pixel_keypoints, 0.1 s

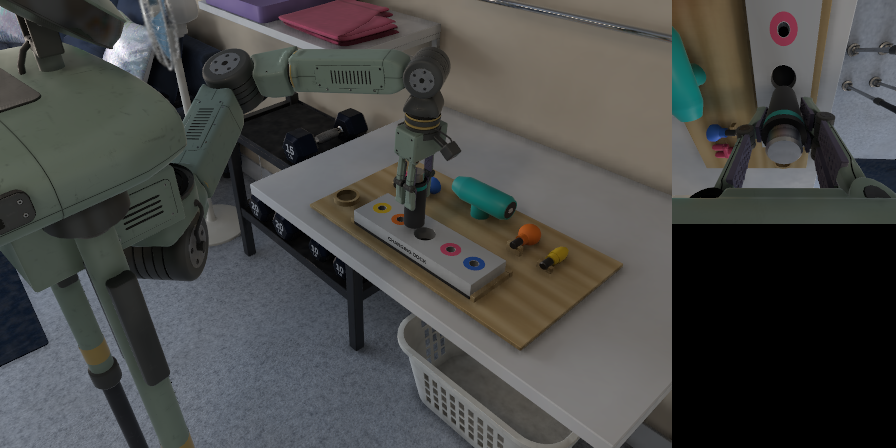R 155 -61 1105, 1 78 62, -77 40 -49, 40. Base. Camera 738, -5 -81 -59

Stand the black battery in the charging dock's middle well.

R594381484597455483579470487 B500500500
